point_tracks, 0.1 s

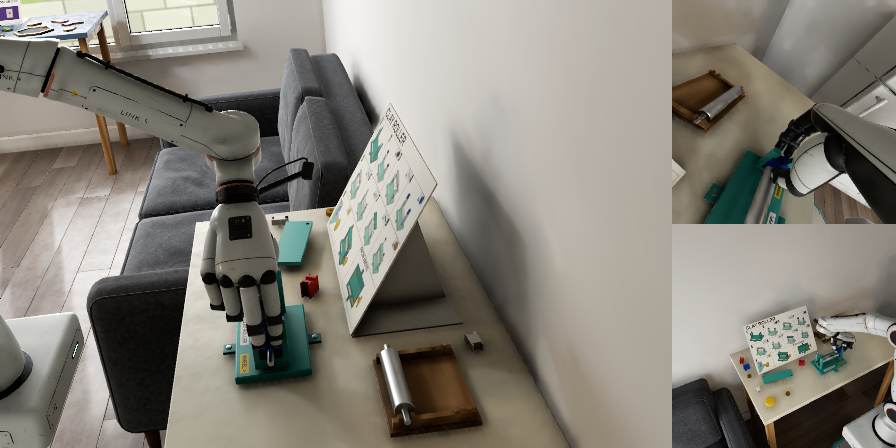R -105 159 1132, 9 91 42, 8 41 -91, 28, tips 21 42 176, 33 92 178, 9 92 178, -14 58 86, -31 57 76. Base. Camera 730, -8 -89 -45
0: (255.5, 257.1, 1.082)
1: (266.3, 318.3, 1.154)
2: (266.2, 335.1, 1.110)
3: (0.021, 0.042, 0.176)
4: (0.033, 0.092, 0.178)
5: (0.009, 0.092, 0.178)
6: (-0.014, 0.058, 0.086)
7: (-0.031, 0.057, 0.076)
base: (0.000, 0.000, 0.000)

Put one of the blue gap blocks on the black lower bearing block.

0: (255.6, 257.6, 1.083)
1: (266.2, 317.7, 1.157)
2: (266.1, 336.7, 1.108)
3: (0.021, 0.036, 0.177)
6: (-0.015, 0.057, 0.089)
7: (-0.030, 0.056, 0.081)
